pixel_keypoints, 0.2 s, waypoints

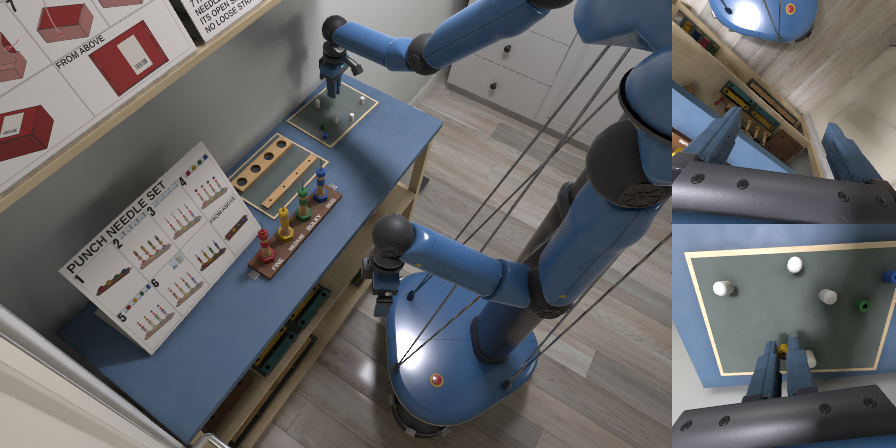R -7 -419 1562, -3 55 83, -50 72 -49, 13. L 94 142 1062, -3 55 84, -1 84 -55, 94. Base. Camera 1143, 3 -55 -84

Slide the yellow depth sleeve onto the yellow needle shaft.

R498253498498297496495303500 L549556498 B500500500
